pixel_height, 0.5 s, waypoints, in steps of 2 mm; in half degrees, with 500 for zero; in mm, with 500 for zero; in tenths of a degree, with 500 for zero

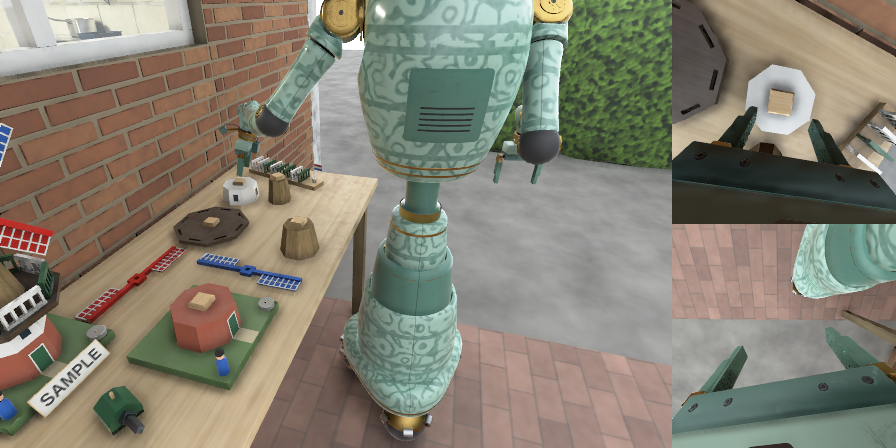R 581 515 1138, 0 100 -1, -100 0 5, 110. L -346 543 1313, -25 97 4, 11 -1 99, 72. Base. Camera 1402, 0 51 86, 100 1 0

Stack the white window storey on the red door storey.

R514178444 L239179408500496501500
